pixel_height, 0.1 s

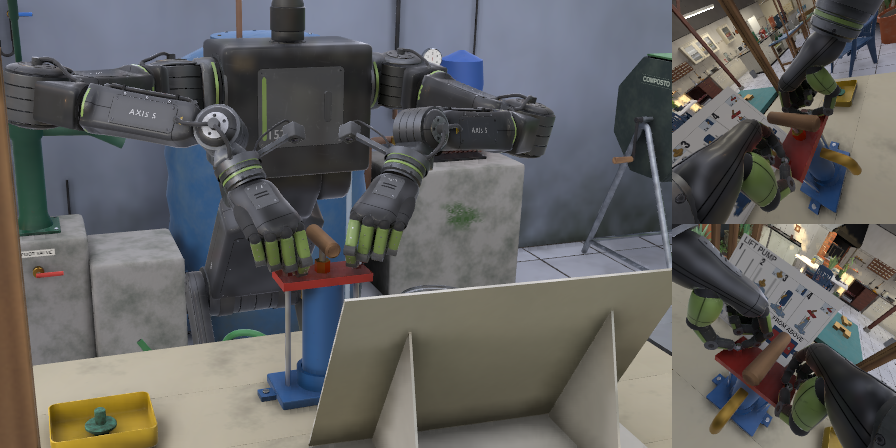R -54 434 1121, 18 98 6, 50 -4 -87, 0, tips 15 35 105, 20 56 108, 7 44 67, -9 40 59, -21 39 53. L 37 431 1149, -19 98 -6, 37 13 92, 1, tips 18 -35 106, 18 -59 109, 6 -44 70, -10 -41 62, -22 -40 56. Base. Camera 612, 0 30 95, 100 -1 0

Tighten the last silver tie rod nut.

R288277177502515501500t505517490i502484488m500500497r500501499l500501499 L356268180497514500499t501494497i502509495m500500499r500500499l500500500 B500500500
